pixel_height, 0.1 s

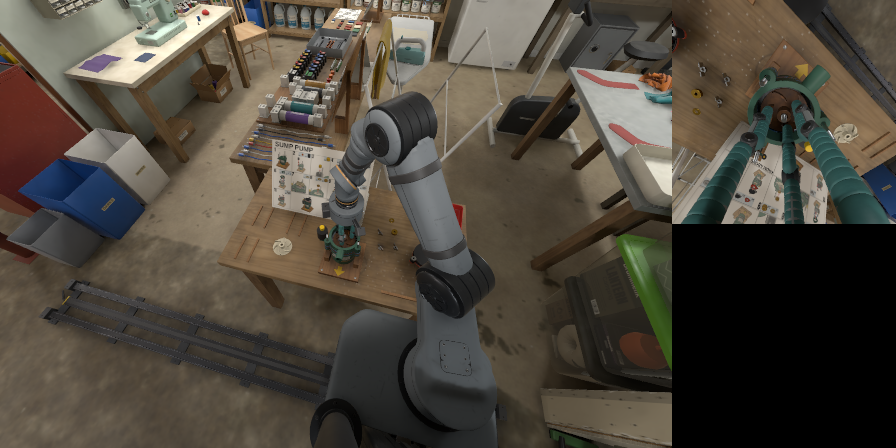R 30 743 428, 0 100 0, -38 0 -93, 36. Base. Head 15 57. Camera 914, 0 84 54, 100 0 0

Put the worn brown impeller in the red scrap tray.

R344235172500500500474 B500500500
